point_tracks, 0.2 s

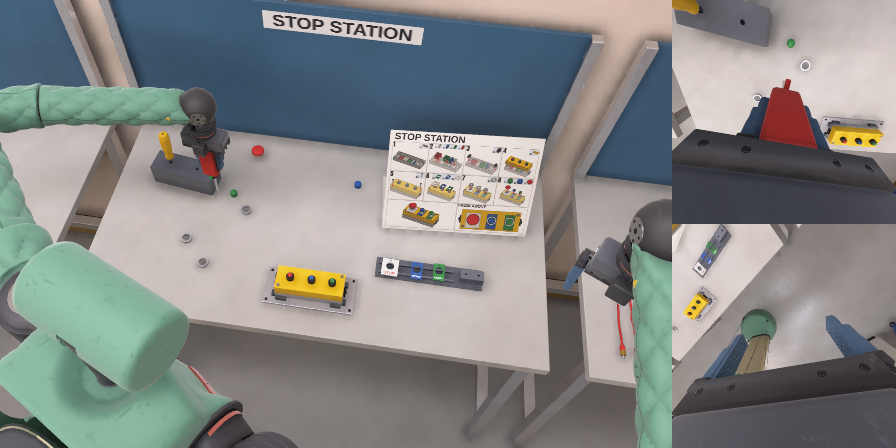R 427 124 971, -2 55 84, 80 51 -31, 110. L -329 -163 1618, -2 54 84, 96 24 -14, 42. Base. Camera 1525, 2 -54 -84
0: (637.1, 264.5, 0.871)
1: (566.6, 279.6, 0.991)
2: (643.9, 324.4, 0.951)
10: (202.8, 130.8, 1.517)
11: (221.2, 163.8, 1.614)
12: (199.3, 158.4, 1.622)
base: (0.000, 0.000, 0.000)

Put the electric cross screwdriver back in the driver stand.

0: (636.8, 264.5, 0.871)
1: (566.4, 279.6, 0.991)
2: (643.6, 324.4, 0.951)
10: (212.4, 143.9, 1.493)
11: (228.6, 176.3, 1.590)
12: (210.3, 171.8, 1.597)
